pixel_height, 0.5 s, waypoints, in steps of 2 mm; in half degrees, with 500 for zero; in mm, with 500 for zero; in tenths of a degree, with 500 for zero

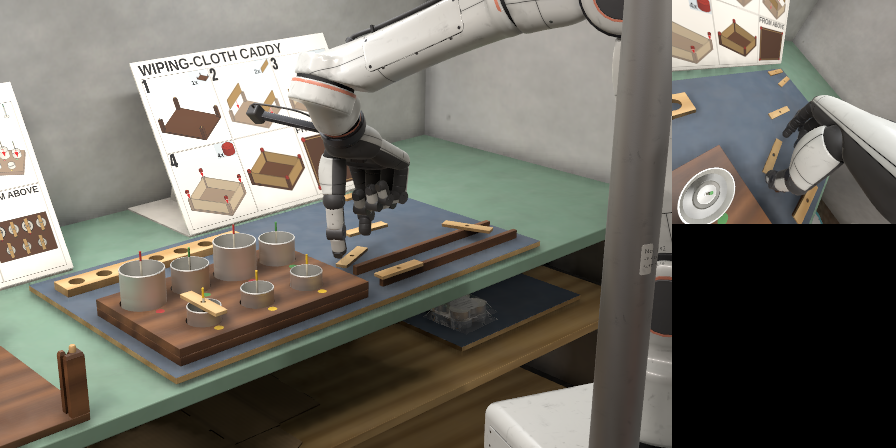R 20 561 1517, 0 100 0, 41 0 91, 49, tips 21 18 177, 21 114 178, 9 62 105, -14 57 93, -31 56 85. Base. Camera 1413, 0 34 94, 100 1 0

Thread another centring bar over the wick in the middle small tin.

R351244417500500500499t500500500i500500500m500500500r500500499l501500499 B500500500
